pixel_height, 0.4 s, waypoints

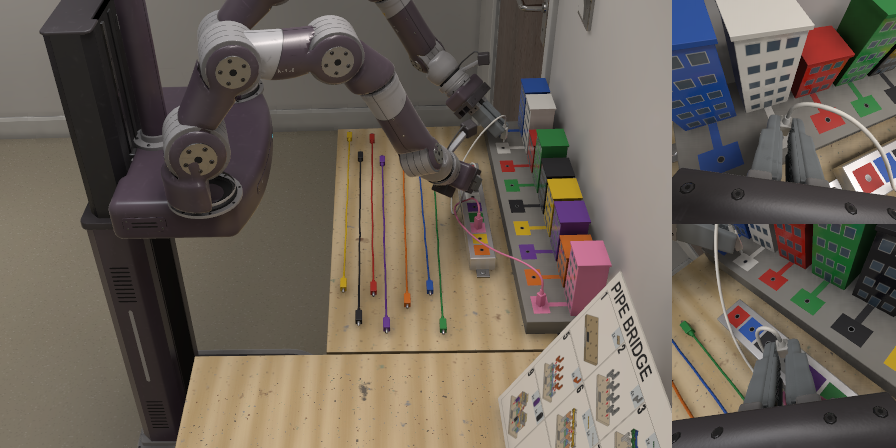R 223 974 1399, 50 65 57, 75 0 -66, 11. L 307 971 1595, 67 61 -41, -52 0 -85, 11. Base. Camera 1049, -3 61 79, 100 5 0

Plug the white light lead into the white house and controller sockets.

R469185065499500500489 L498132064500500500489
